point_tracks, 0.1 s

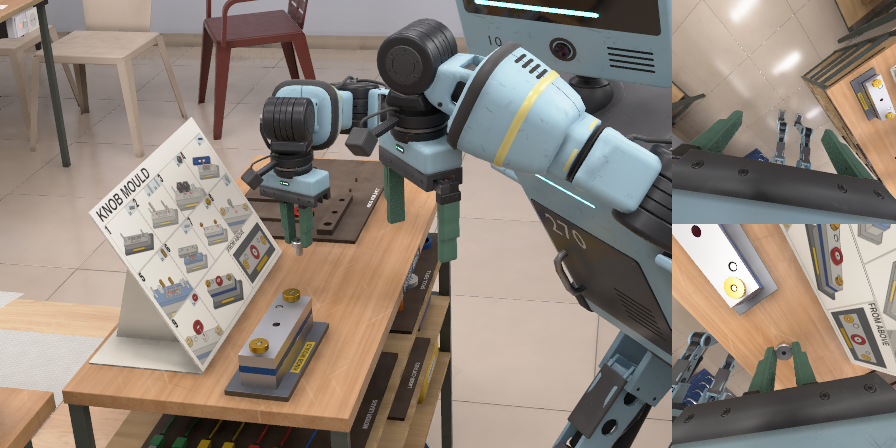R -62 22 1859, 6 91 42, -82 -20 54, 22. L 98 8 1296, 5 91 42, -43 -36 83, 110. Base. Camera 920, -5 -91 -42
0: (292.1, 169.4, 1.808)
1: (307.7, 238.9, 1.847)
2: (287.2, 233.7, 1.870)
10: (417.9, 132.1, 1.246)
11: (393.1, 210.0, 1.350)
12: (448.6, 250.9, 1.243)
base: (0.000, 0.000, 0.000)

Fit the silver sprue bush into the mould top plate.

0: (284.1, 182.4, 1.760)
1: (295.3, 252.0, 1.805)
2: (284.6, 249.9, 1.815)
10: (417.9, 131.9, 1.246)
11: (393.0, 209.8, 1.350)
12: (448.6, 250.8, 1.243)
